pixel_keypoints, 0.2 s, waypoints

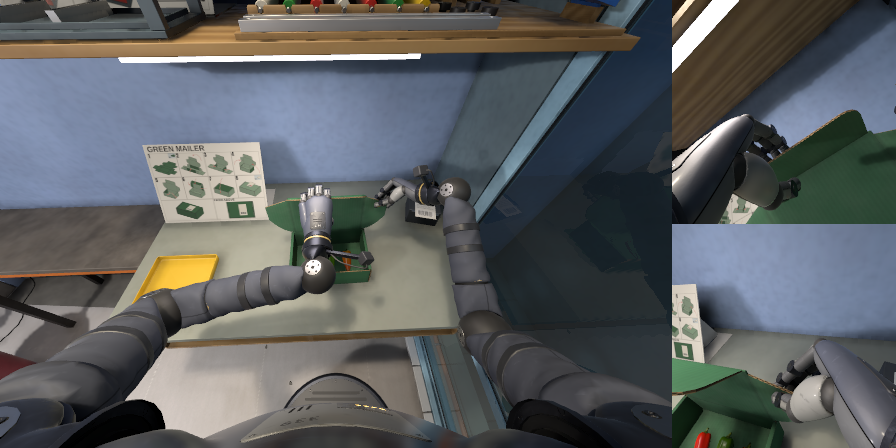R 129 -68 698, -71 48 52, -5 -77 64, 0, tips 15 38 124, 21 51 126, 4 52 125, -13 50 122, -27 49 109. L -31 -53 601, -3 -27 96, 3 96 27, 30, tips 16 -25 124, 21 -70 125, 4 -70 125, -12 -70 122, -28 -71 109. Base. Head 0 50. Camera 704, 0 -64 -77

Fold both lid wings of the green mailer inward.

R574433499541469499540463499t502523490i498488495m500496498r500496498l500500500 L469485464476490473475457475t499503500i500500500m500499500r499498500l500498500 B500500500
